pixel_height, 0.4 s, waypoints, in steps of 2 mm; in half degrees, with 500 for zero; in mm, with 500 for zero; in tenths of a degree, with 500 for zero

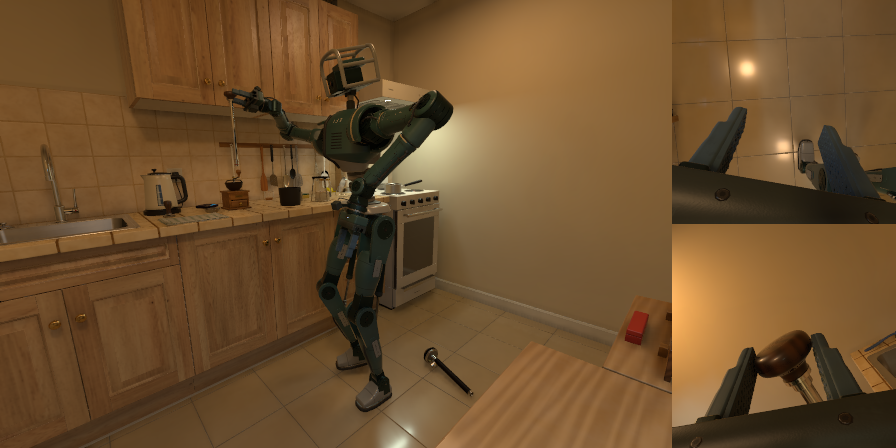R -436 -301 1355, -75 -17 -64, -66 31 68, 49. L 18 275 928, -32 94 -14, -40 0 92, 66. Base. Camera 1152, -1 20 98, 100 3 0

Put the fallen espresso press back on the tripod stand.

R231094727500500500490 L343249438500500500500 B500500593
